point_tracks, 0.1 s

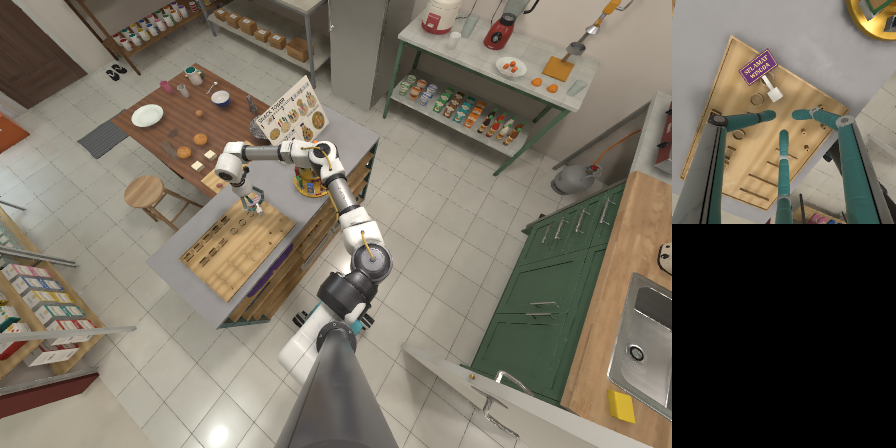R -392 -95 1084, 0 37 93, 81 55 -22, 29, tips 0 -21 200, 18 10 200, -18 10 200. Base. Head -50 68. Camera 1119, 0 -37 -93
0: (244.8, 190.9, 0.973)
1: (250.3, 200.7, 1.089)
2: (257.7, 206.0, 1.079)
3: (0.000, -0.021, 0.200)
4: (0.018, 0.010, 0.200)
5: (-0.018, 0.010, 0.200)
base: (0.000, 0.000, 0.000)
head: (-0.865, 1.185)

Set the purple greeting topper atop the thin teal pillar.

0: (244.2, 190.6, 0.977)
1: (249.9, 200.5, 1.094)
2: (257.2, 205.8, 1.083)
4: (0.018, 0.010, 0.199)
5: (-0.019, 0.011, 0.200)
base: (0.041, 0.000, 0.000)
head: (-0.864, 1.186)
